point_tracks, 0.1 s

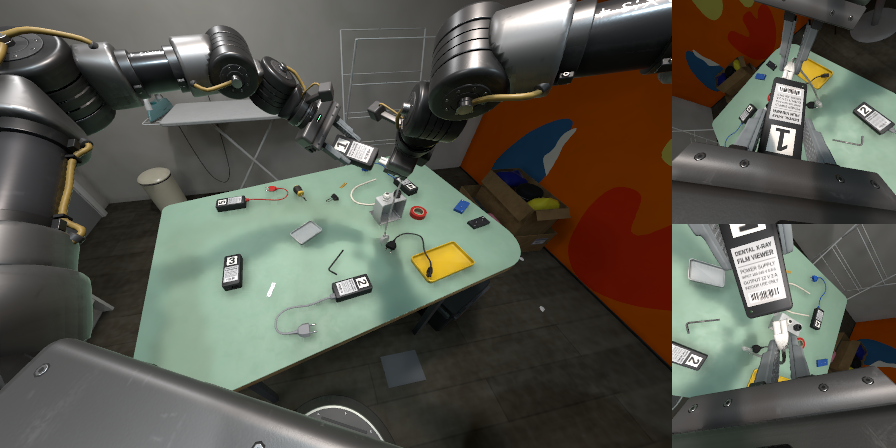R 136 -138 529, -3 10 99, 41 -90 10, 14. L 33 -180 540, 75 40 52, -42 90 -10, 50. Base. Head 14 46. Camera 612, 0 -70 -72
0: (411.1, 140.8, 0.410)
1: (389.8, 170.8, 0.527)
2: (395.4, 158.1, 0.531)
10: (308.0, 116.0, 0.478)
11: (342.6, 161.0, 0.537)
12: (354.4, 135.9, 0.544)
base: (0.000, 0.000, 0.000)
head: (0.244, 0.801)

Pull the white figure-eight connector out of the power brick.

0: (412.7, 141.1, 0.408)
1: (391.8, 169.9, 0.526)
2: (396.2, 159.7, 0.529)
10: (307.7, 115.8, 0.477)
11: (343.3, 159.2, 0.536)
12: (353.4, 137.5, 0.542)
head: (0.242, 0.802)
